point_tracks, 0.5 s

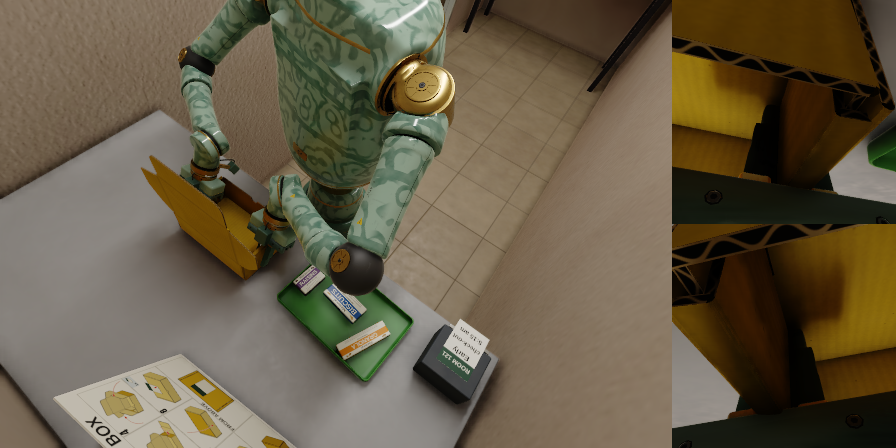R -375 -32 991, -36 77 53, 80 55 -25, 9. L -187 89 934, -37 77 52, 79 55 -25, 9. Base. Camera 876, 9 -54 -84
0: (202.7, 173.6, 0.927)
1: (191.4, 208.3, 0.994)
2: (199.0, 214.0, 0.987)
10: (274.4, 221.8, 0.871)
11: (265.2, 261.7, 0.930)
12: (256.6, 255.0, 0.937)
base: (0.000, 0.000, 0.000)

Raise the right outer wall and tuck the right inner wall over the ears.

0: (209.5, 179.2, 0.930)
1: (198.1, 214.3, 0.995)
2: (205.2, 219.4, 0.989)
10: (279.8, 228.4, 0.871)
11: (271.0, 268.0, 0.930)
12: (262.6, 261.8, 0.937)
